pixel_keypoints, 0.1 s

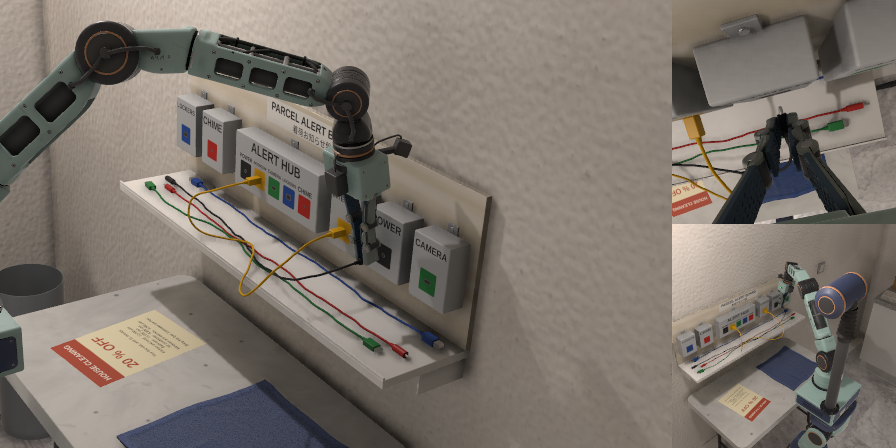R 48 42 1636, 11 84 53, 60 37 -71, 10. Base. Camera 835, 7 -91 -41

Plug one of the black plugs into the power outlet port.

R523442502526532500534539504 B500500500
